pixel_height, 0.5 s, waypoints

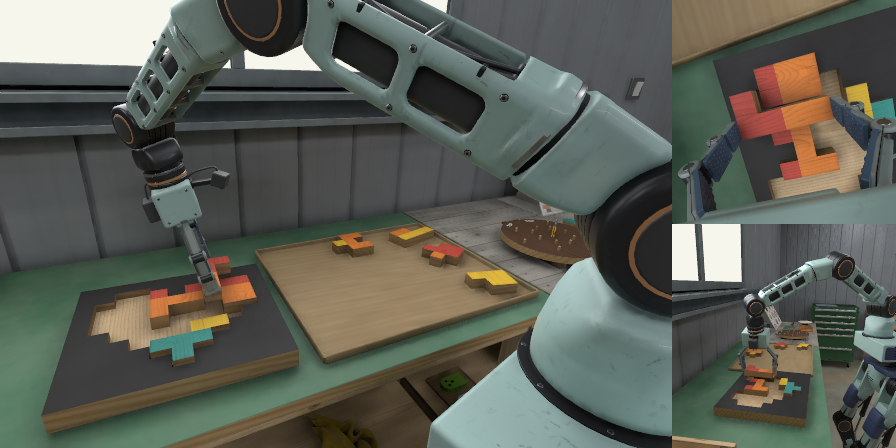R -228 358 632, 22 97 10, 40 0 -92, 118. Camera 438, 1 37 93, 100 -3 0

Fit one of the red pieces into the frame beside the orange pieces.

R207276070500501500490
